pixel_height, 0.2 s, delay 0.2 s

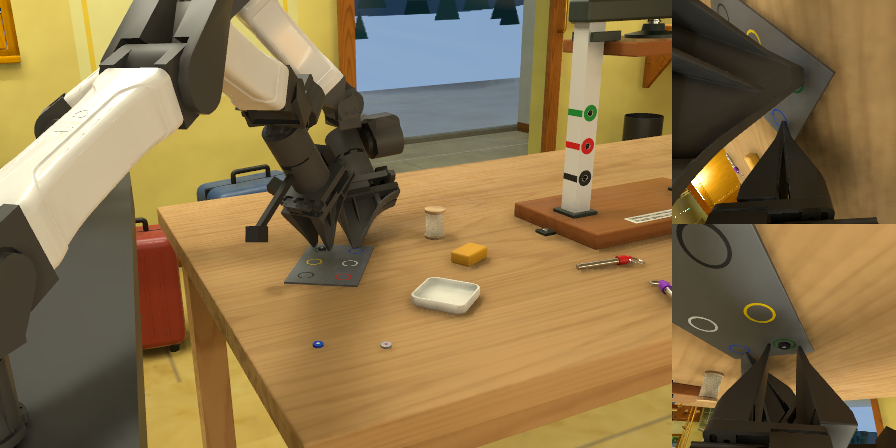R -35 332 932, 34 83 45, -80 0 60, 26. L 16 336 940, 29 67 -68, -17 74 65, 0. Camera 349, -1 31 95, 100 4 0

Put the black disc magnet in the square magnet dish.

R319241017499500500475 L353240013500500500500
